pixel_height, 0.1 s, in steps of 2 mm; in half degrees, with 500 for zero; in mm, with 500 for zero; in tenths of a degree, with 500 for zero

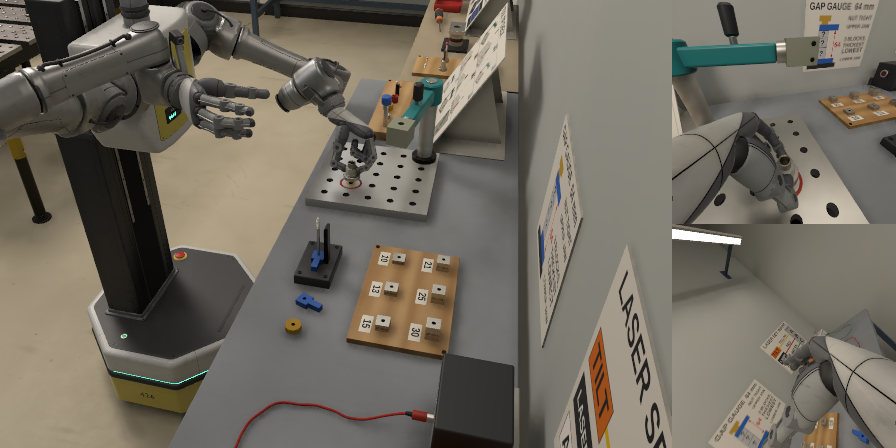R -135 433 918, 99 3 -11, -11 -8 -99, 104, tips 9 -10 133, 25 112 135, 7 113 135, -11 113 131. L 39 720 1165, -9 85 -51, -98 1 19, 11, tips 16 -30 122, 21 -66 124, 7 -49 68, -12 -47 60. Base. Camera 1621, 0 60 80, 100 0 0

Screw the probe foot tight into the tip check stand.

R254102594500500500500 L352173448500500500489t502484495i501515493m500500500r500500500
